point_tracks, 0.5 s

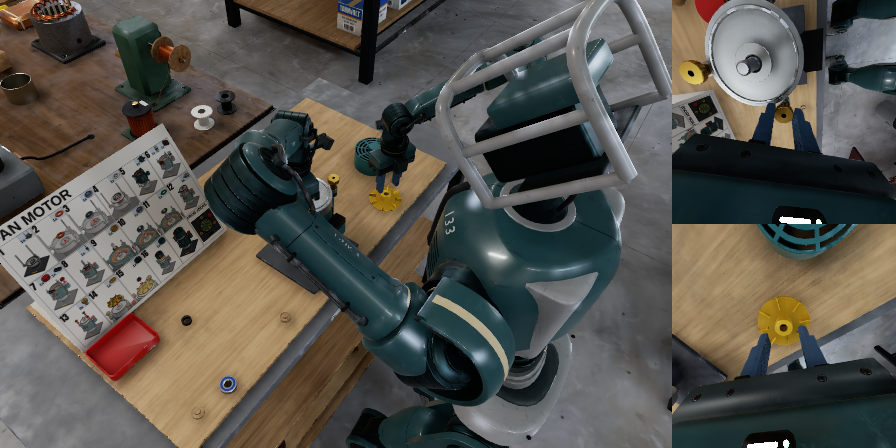R 135 -104 1292, -3 65 76, 85 -39 36, 40. L -82 -26 1002, -3 65 76, 54 65 -53, 25. Base. Camera 979, 3 -65 -76
0: (392.3, 148.3, 1.200)
1: (377.5, 187.4, 1.281)
2: (396.0, 179.1, 1.303)
10: (292.6, 166.9, 0.911)
11: (300.3, 217.5, 0.990)
12: (289.3, 203.4, 1.014)
base: (0.000, 0.000, 0.000)

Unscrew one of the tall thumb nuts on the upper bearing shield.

10: (292.6, 166.9, 0.910)
11: (297.6, 212.7, 0.997)
12: (291.2, 207.2, 1.006)
